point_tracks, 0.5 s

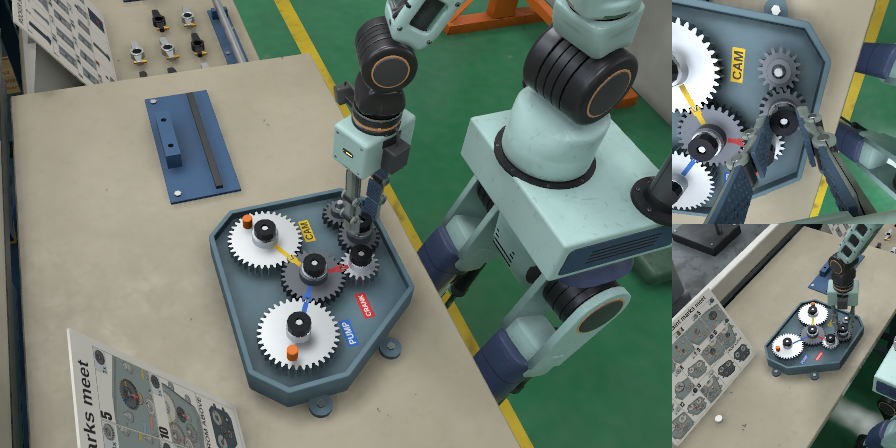R 39 -16 980, -7 65 76, 71 -50 49, 31. Base. Camera 828, 7 -65 -75
0: (370.0, 153.7, 0.889)
1: (349.3, 221.1, 0.967)
2: (373.2, 204.1, 0.992)
base: (0.000, 0.000, 0.000)

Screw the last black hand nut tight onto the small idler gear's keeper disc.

0: (370.1, 153.6, 0.889)
1: (352.5, 218.8, 0.970)
2: (370.2, 206.2, 0.989)
